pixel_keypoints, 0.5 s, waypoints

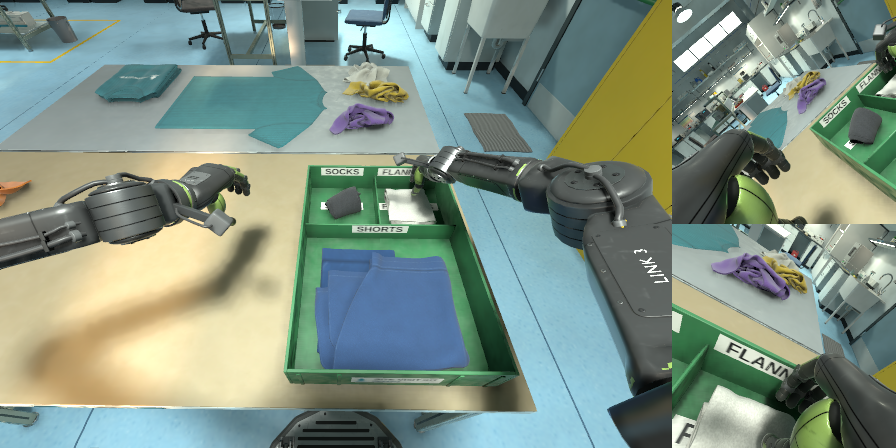R 231 -114 831, -8 53 85, 17 -83 53, 36, tips 16 21 124, 21 72 125, 4 72 125, -13 72 121, -28 74 109. L -194 -37 552, 8 35 93, -24 91 -33, 50, tips 15 -14 125, 21 -79 125, 4 -79 125, -13 -79 122, -28 -82 109. Base. Head 0 50. Camera 1440, 0 -64 -77

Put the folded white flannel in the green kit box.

R604379406589444413586417422t500496500i500505500m500505500r500505500l500505500 L369422500394496498408445502t500501500i500500500r500500500l500500500 B500500500
